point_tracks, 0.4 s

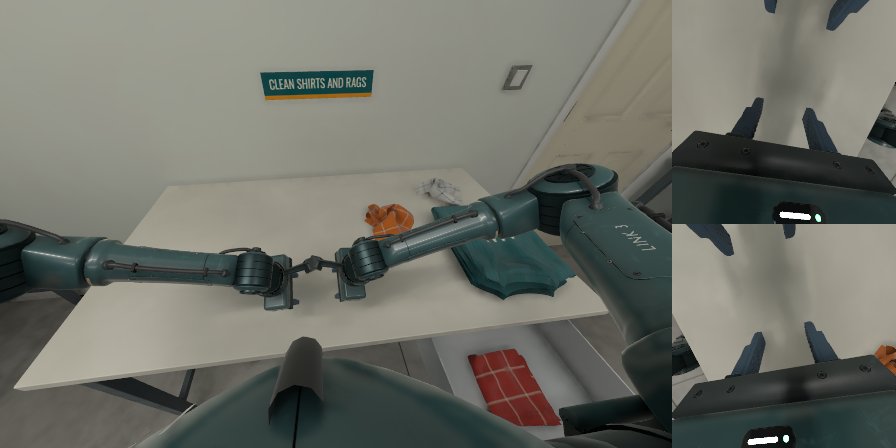R 5 153 585, -26 42 87, -11 -91 41, 56. L -108 165 573, 16 39 91, 10 91 -41, 56. Base. Head -7 43. Camera 1381, 0 -73 -68
0: (351.8, 270.6, 0.481)
1: (338.8, 296.6, 0.570)
2: (335.5, 267.1, 0.601)
10: (273.5, 279.8, 0.464)
11: (293.2, 303.1, 0.557)
12: (292.4, 272.6, 0.588)
base: (0.000, 0.000, 0.000)
head: (-0.120, 0.749)

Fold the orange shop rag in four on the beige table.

0: (354.3, 264.8, 0.484)
1: (341.6, 291.1, 0.573)
2: (337.5, 263.6, 0.603)
10: (268.9, 280.3, 0.460)
11: (290.2, 303.2, 0.553)
12: (289.5, 272.5, 0.584)
head: (-0.122, 0.750)
